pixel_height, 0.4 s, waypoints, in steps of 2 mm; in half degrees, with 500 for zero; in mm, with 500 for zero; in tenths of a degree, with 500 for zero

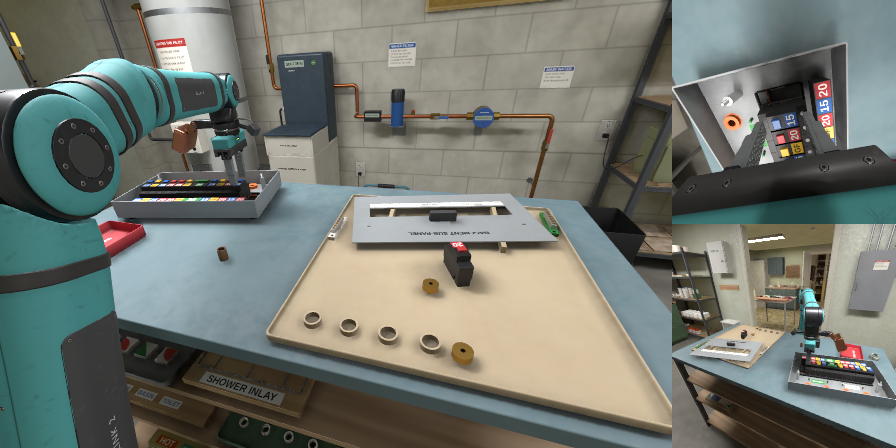R -299 292 832, 0 100 -1, -11 -1 -99, 53. Base. Camera 1268, -3 49 87, 100 6 0

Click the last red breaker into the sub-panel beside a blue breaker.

R271176500500499500500
